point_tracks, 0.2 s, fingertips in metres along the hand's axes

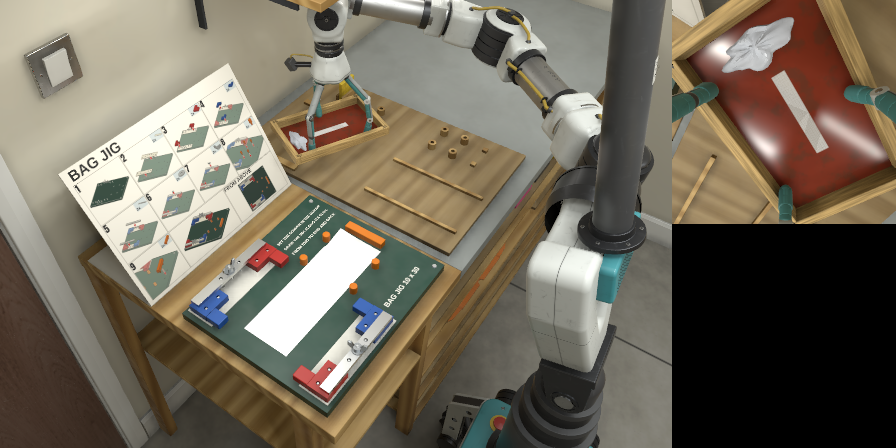R -8 -213 1444, 3 69 72, 56 -61 56, 138, tips 0 -77 200, 62 36 200, -65 40 200. Base. Camera 1004, -1 -68 -73
0: (329.7, 84.2, 1.357)
1: (311.2, 148.0, 1.400)
2: (350.6, 111.4, 1.488)
3 thumb: (0.000, -0.077, 0.200)
4 index: (0.062, 0.036, 0.200)
5 middle: (-0.065, 0.040, 0.200)
base: (0.000, 0.000, 0.000)

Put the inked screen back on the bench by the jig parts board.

0: (313.6, 73.2, 1.385)
1: (301.9, 143.7, 1.410)
2: (329.1, 93.6, 1.535)
3 thumb: (0.000, -0.083, 0.198)
4 index: (0.104, 0.058, 0.184)
5 middle: (-0.085, 0.034, 0.196)
